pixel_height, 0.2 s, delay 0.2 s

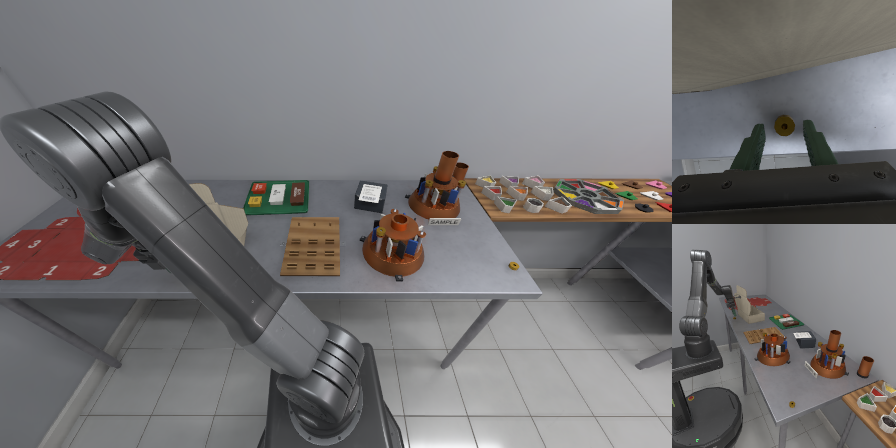R -468 595 455, 0 99 17, 100 -1 3, 43. Base. Head -6 42. Camera 646, 0 67 74, 100 0 0

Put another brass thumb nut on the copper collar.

R182272030501499501500
